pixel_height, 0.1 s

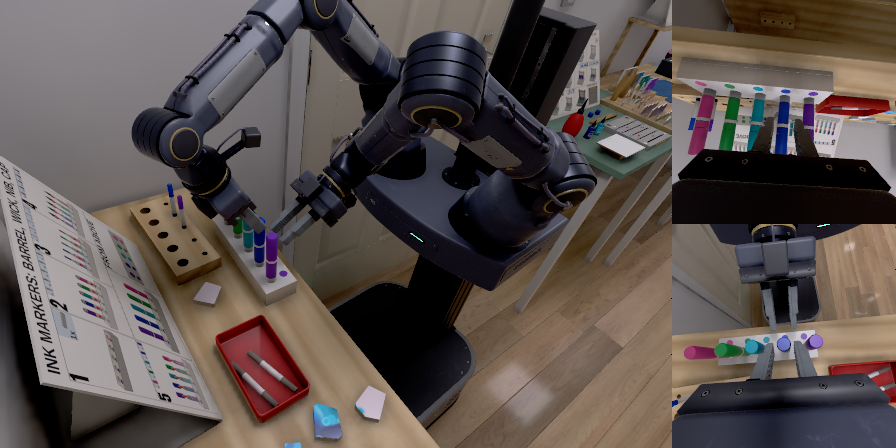R -87 478 550, 44 84 31, 58 0 -82, 28. L -39 533 584, -66 57 -48, 59 0 -81, 28. Base. Camera 631, 8 65 76, 99 -12 0

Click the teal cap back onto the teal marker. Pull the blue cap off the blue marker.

R252232123 L270241082500500500500 B500500500
